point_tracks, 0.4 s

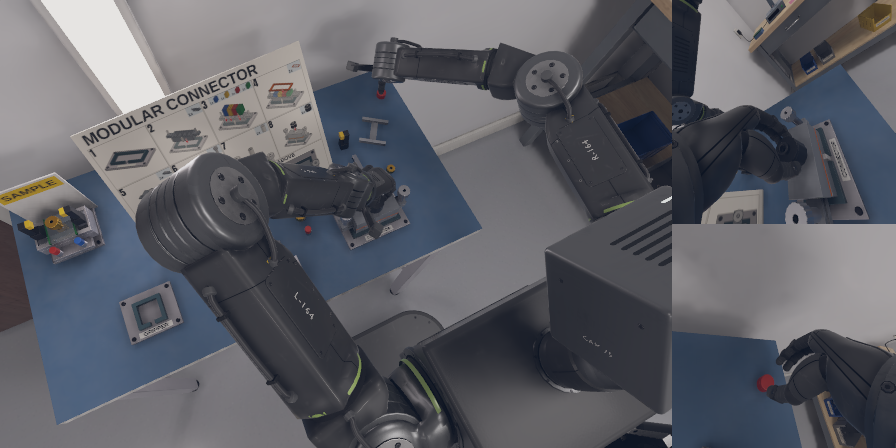R 116 -341 1006, -4 35 93, 29 -89 35, 29, tips 13 19 105, 20 60 106, 6 60 105, -8 34 55, -18 33 50. L 79 -45 840, -4 35 94, -71 65 -27, 29, tips 13 -19 104, 20 -60 105, 5 -60 105, -8 -35 47, -18 -35 43. Base. Camera 1711, 4 -35 -94
0: (391.0, 44.9, 0.894)
1: (380.1, 90.0, 0.998)
2: (385.2, 74.5, 1.015)
3: (0.013, 0.019, 0.105)
4: (0.020, 0.060, 0.106)
5: (0.006, 0.060, 0.105)
6: (-0.008, 0.034, 0.055)
7: (-0.018, 0.033, 0.050)
10: (383.1, 173.3, 0.727)
11: (366.0, 208.2, 0.833)
12: (382.5, 192.9, 0.846)
13: (0.013, -0.019, 0.104)
14: (0.020, -0.060, 0.105)
15: (0.005, -0.060, 0.105)
16: (-0.008, -0.035, 0.047)
17: (-0.018, -0.035, 0.043)
base: (0.000, 0.000, 0.000)

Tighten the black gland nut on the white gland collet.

0: (391.1, 44.9, 0.894)
1: (380.1, 90.0, 0.998)
2: (385.2, 74.5, 1.014)
10: (383.4, 173.1, 0.726)
11: (366.5, 201.2, 0.837)
12: (383.1, 199.7, 0.840)
13: (0.013, -0.036, 0.100)
14: (0.019, -0.050, 0.103)
15: (0.005, -0.051, 0.102)
16: (-0.008, -0.036, 0.047)
17: (-0.018, -0.035, 0.044)
